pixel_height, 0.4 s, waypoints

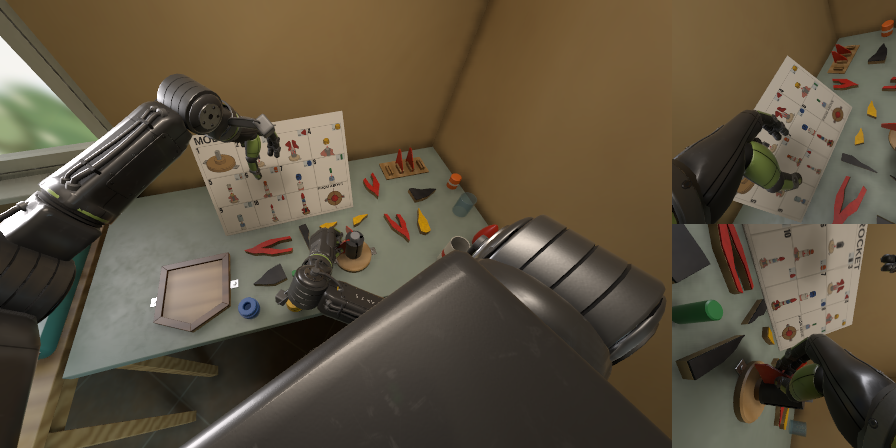R 6 601 321, 57 75 34, -39 -13 91, 0, tips 15 40 124, 25 52 125, 5 52 125, -10 43 56, -22 42 51. L -163 401 438, 0 100 -1, -30 0 -95, 62, tips 15 -8 125, 24 -85 126, 7 -85 126, -10 -40 66, -22 -39 60. Base. Camera 674, 0 83 55, 100 0 0

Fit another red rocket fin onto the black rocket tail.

R337247073500500500516t500489500i498512500m500513501r500499502l501500500 L265161273501502500501t500500500i500499500m500499500r500500500l501500499 B500500500
